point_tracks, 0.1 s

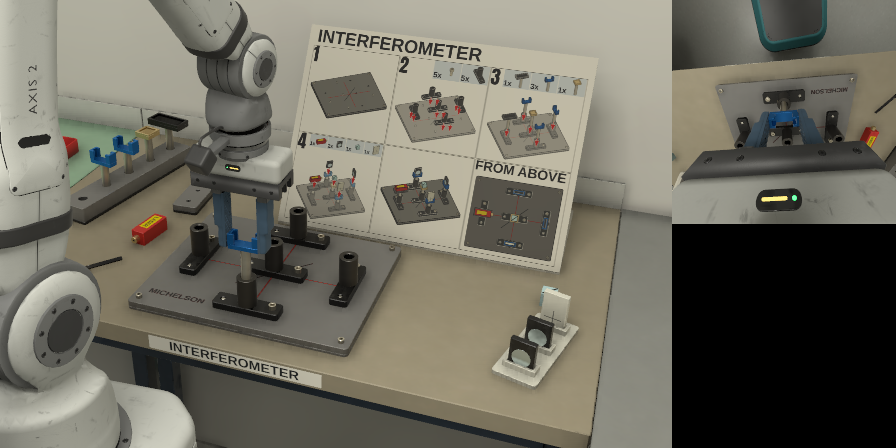R -111 17 1071, -2 86 50, -95 -17 27, 40. Base. Camera 670, 1 -87 -50
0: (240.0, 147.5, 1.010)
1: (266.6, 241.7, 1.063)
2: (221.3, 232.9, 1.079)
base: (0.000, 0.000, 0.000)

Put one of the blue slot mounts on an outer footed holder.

0: (240.5, 161.7, 1.019)
1: (263.8, 253.8, 1.073)
2: (225.1, 246.1, 1.086)
